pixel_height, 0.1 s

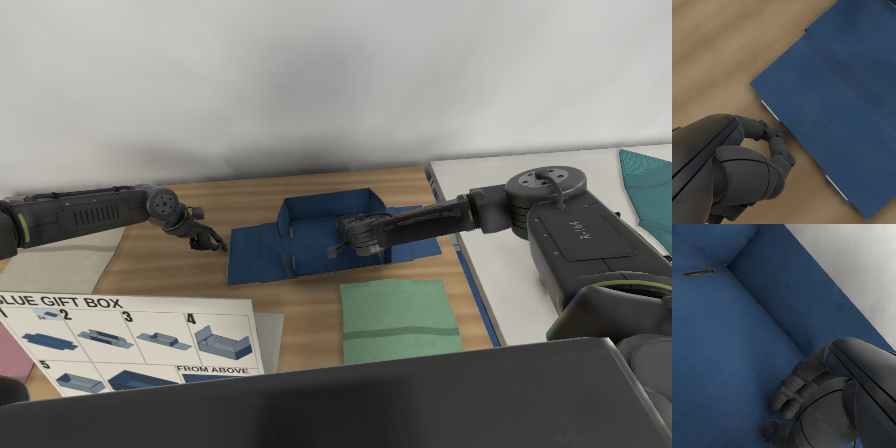R 23 633 354, 0 100 0, -32 0 95, 9, tips 13 29 104, 17 50 105, 4 52 105, -10 53 102, -23 55 92. L -321 606 284, 23 74 -64, 0 -65 -76, 0, tips 27 -66 80, 24 -91 103, 5 -34 54, -8 -31 49, -19 -31 46. Base. Head -6 57. Camera 647, 0 84 54, 100 0 0

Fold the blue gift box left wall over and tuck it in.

R343239010500500500515t500492502i500508502m500504502r500500500l500499500 L213256040499500500500t500500500i500500500m500500500r500500500l500500500 B500500500
